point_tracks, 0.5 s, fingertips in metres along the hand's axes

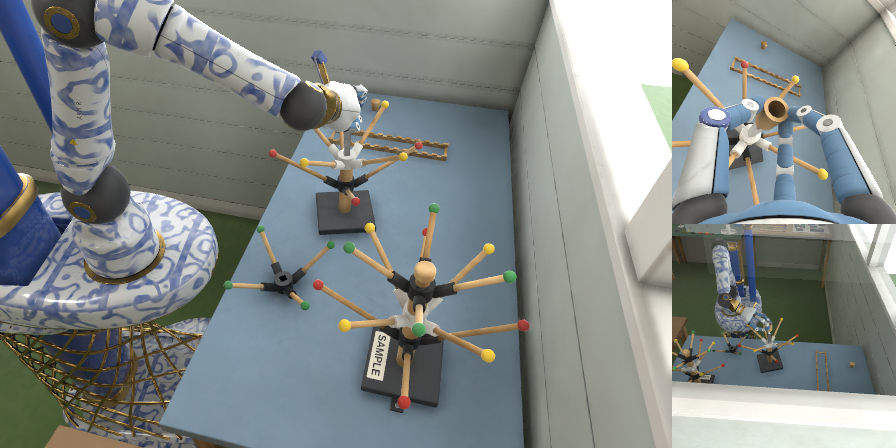R 36 -238 944, 35 -22 91, 92 28 -28, 19, tips 0 -32 149, 7 7 147, -8 7 147. Base. Camera 819, 1 -70 -71
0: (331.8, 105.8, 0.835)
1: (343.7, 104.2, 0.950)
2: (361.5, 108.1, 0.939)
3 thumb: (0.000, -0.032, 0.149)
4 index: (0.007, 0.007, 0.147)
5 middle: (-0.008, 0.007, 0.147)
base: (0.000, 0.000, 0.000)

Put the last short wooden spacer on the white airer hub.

0: (331.2, 121.4, 0.859)
1: (346.2, 118.7, 0.971)
2: (357.1, 121.2, 0.964)
3 thumb: (0.000, -0.015, 0.144)
4 index: (0.002, -0.004, 0.142)
5 middle: (-0.005, -0.003, 0.143)
